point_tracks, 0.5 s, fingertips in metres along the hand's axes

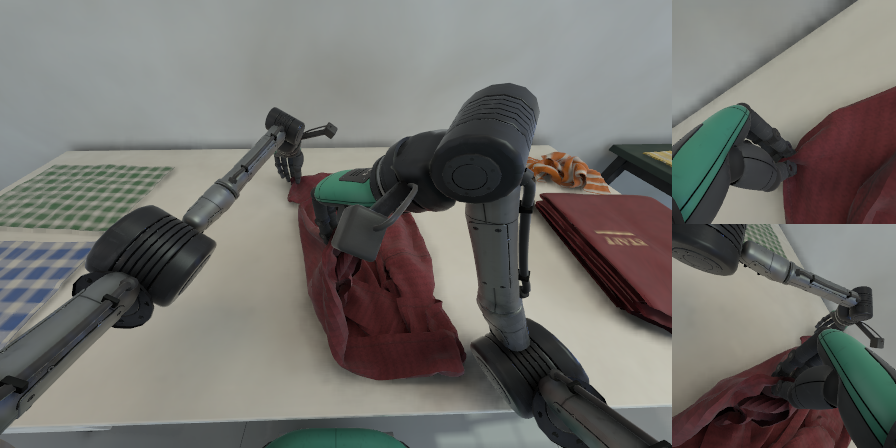R -1 22 332, -7 65 76, -72 -56 41, 0, tips 15 42 125, 22 55 127, 2 50 126, -13 47 122, -27 49 109. L -117 -141 680, 0 71 71, 24 69 -69, 0, tips 14 -38 125, 21 -52 126, 4 -51 125, -12 -46 122, -27 -48 109. Base. Head 0 31. Camera 1196, 0 -70 -71
0: (341.9, 171.2, 0.240)
1: (339.4, 241.9, 0.328)
2: (329.7, 233.9, 0.336)
3 thumb: (0.015, 0.042, 0.125)
4 index: (0.022, 0.055, 0.127)
5 middle: (0.002, 0.050, 0.126)
6 ring: (-0.013, 0.047, 0.122)
7 little: (-0.027, 0.049, 0.109)
10: (291.1, 138.2, 0.595)
11: (296.9, 178.5, 0.673)
12: (296.1, 174.9, 0.687)
13 thumb: (0.014, -0.038, 0.125)
14 index: (0.021, -0.052, 0.126)
15 middle: (0.004, -0.051, 0.125)
16 ring: (-0.012, -0.046, 0.122)
17 little: (-0.027, -0.048, 0.109)
base: (0.000, 0.000, 0.000)
head: (-0.001, 0.548)

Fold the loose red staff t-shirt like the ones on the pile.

0: (341.8, 171.4, 0.240)
1: (339.4, 242.2, 0.327)
2: (329.6, 234.1, 0.335)
3 thumb: (0.020, 0.079, 0.105)
4 index: (0.019, 0.032, 0.116)
5 middle: (0.005, 0.038, 0.120)
7 little: (-0.027, 0.050, 0.109)
10: (279.4, 113.1, 0.523)
11: (287.3, 160.3, 0.607)
12: (287.3, 156.2, 0.620)
13 thumb: (0.019, -0.076, 0.106)
14 index: (0.019, -0.030, 0.116)
15 middle: (0.005, -0.041, 0.120)
